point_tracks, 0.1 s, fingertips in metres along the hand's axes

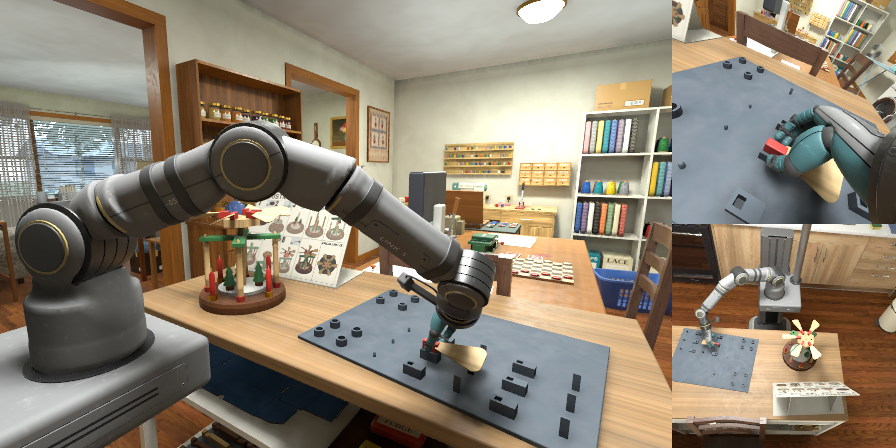R 176 215 619, -31 86 41, 66 -12 75, 22, tips 13 22 104, 20 57 105, 5 57 105. Base. Camera 1190, 0 -99 -16
0: (463.3, 290.6, 0.570)
1: (427.2, 346.9, 0.603)
2: (437.6, 338.0, 0.634)
3 thumb: (0.013, 0.022, 0.104)
4 index: (0.020, 0.057, 0.105)
5 middle: (0.005, 0.057, 0.105)
base: (0.000, 0.000, 0.000)

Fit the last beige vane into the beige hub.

0: (463.3, 290.6, 0.570)
1: (428.3, 345.9, 0.606)
2: (436.6, 338.7, 0.631)
3 thumb: (0.013, 0.026, 0.104)
4 index: (0.020, 0.053, 0.105)
5 middle: (0.005, 0.052, 0.105)
